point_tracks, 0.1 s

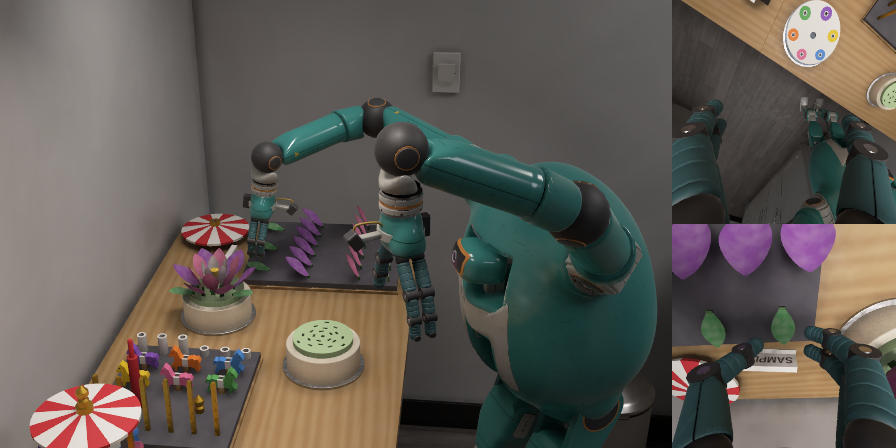R -183 55 2274, -11 88 46, -12 45 -88, 44, tips 0 -31 145, 12 30 146, -12 30 146. L 91 112 1356, 2 90 44, -36 -40 84, 126, tips 0 75 145, 12 -74 147, -12 -74 147. Base. Camera 1148, -2 -89 -45
0: (262.1, 201.1, 2.219)
1: (260.7, 239.6, 2.303)
2: (255.7, 252.3, 2.246)
3: (0.000, -0.031, 0.145)
4: (0.012, 0.030, 0.146)
5: (-0.012, 0.030, 0.146)
10: (399.8, 226.2, 1.303)
11: (378.7, 278.6, 1.418)
12: (421.8, 327.2, 1.295)
13: (0.000, 0.075, 0.145)
14: (0.012, -0.074, 0.147)
15: (-0.012, -0.074, 0.147)
base: (0.000, 0.000, 0.000)

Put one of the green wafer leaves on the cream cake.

0: (260.7, 208.8, 2.231)
1: (259.1, 246.8, 2.315)
2: (253.9, 259.8, 2.257)
3: (0.000, -0.032, 0.145)
4: (0.012, 0.031, 0.146)
5: (-0.012, 0.031, 0.146)
10: (399.7, 226.0, 1.304)
11: (378.7, 278.5, 1.418)
12: (421.7, 327.1, 1.295)
